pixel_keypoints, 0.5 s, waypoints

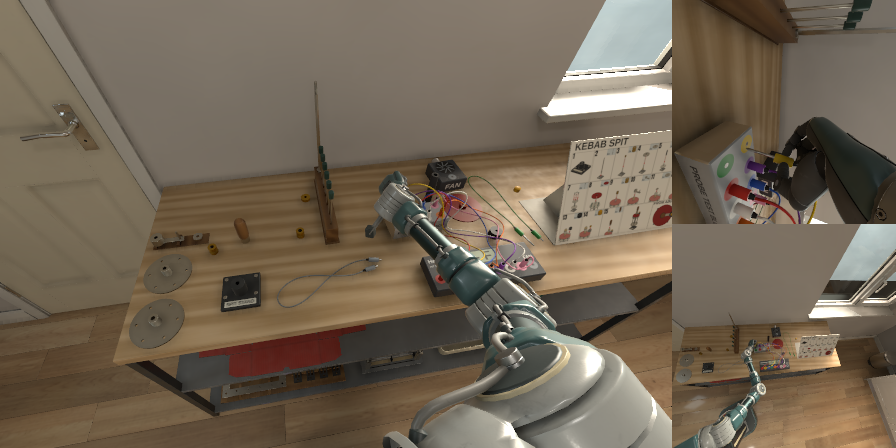R 201 -80 905, 67 12 73, -51 -65 57, 1, tips 17 35 106, 18 57 108, 7 45 63, -10 43 56, -22 42 51. Base. Camera 740, 0 -65 -76

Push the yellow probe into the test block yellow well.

R543448503567461506565458500t501507497i501494497m500500501r500500500l500500500 B500500500
